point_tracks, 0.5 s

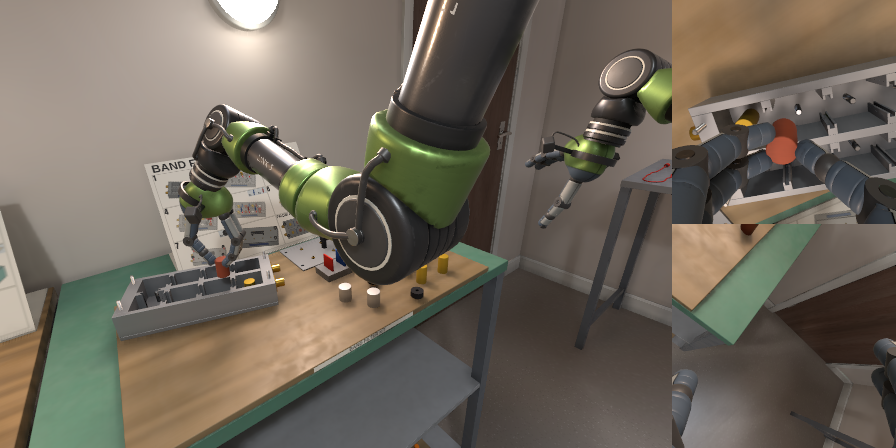R 430 -70 675, -15 44 88, 16 -87 46, 126, tips 0 -75 146, 12 74 147, -12 74 147. L -222 63 613, 7 92 39, -100 6 3, 15, tips 0 17 145, 12 -15 146, -12 -15 147. Base. Camera 404, -6 -92 -38
0: (588.4, 153.5, 0.569)
1: (544.6, 219.8, 0.641)
2: (535.4, 162.4, 0.709)
3: (0.000, -0.075, 0.146)
4: (0.012, 0.074, 0.147)
5: (-0.012, 0.074, 0.147)
10: (204.6, 196.1, 0.567)
11: (209.7, 256.5, 0.614)
12: (227.7, 255.5, 0.613)
13: (0.000, 0.017, 0.145)
14: (0.012, -0.015, 0.146)
15: (-0.012, -0.015, 0.147)
base: (0.000, 0.000, 0.000)

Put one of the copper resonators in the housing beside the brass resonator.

0: (588.5, 153.5, 0.569)
1: (544.7, 219.8, 0.641)
2: (535.5, 162.4, 0.709)
10: (194.5, 206.2, 0.565)
11: (203.5, 265.9, 0.611)
12: (214.1, 265.2, 0.611)
13: (0.000, 0.008, 0.142)
14: (0.012, -0.008, 0.143)
15: (-0.012, -0.006, 0.144)
